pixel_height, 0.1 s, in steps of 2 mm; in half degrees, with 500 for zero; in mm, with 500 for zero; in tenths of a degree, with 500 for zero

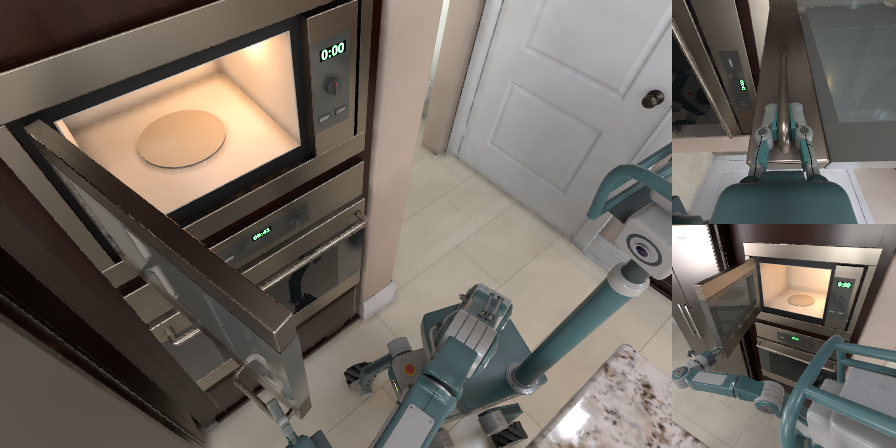R -105 721 178, -58 0 81, -1 -100 0, 9. Base. Camera 2029, -1 79 61, 100 1 0

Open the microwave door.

R275408654500500500525
